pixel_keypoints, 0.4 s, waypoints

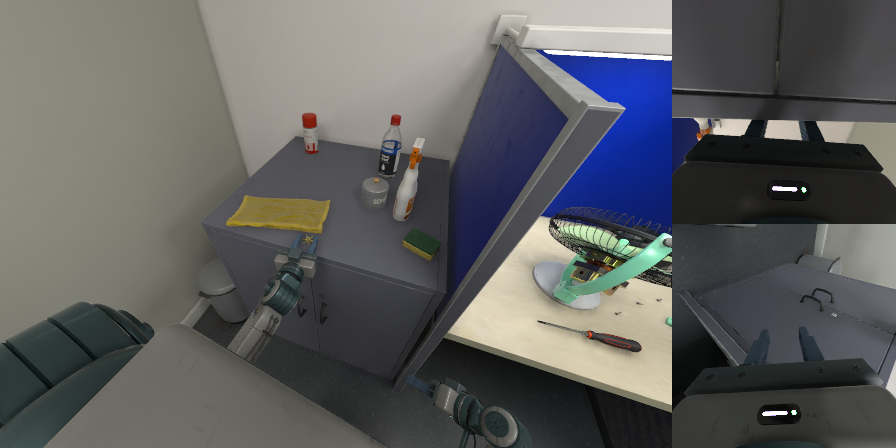R 216 427 638, -53 12 84, -70 -63 -35, 42. L -88 49 745, 24 -64 73, -97 -16 17, 41. Camera 1465, 0 -72 -69

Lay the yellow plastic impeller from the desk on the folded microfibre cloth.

R623773499587745502572729498 L455561483462514485477519490
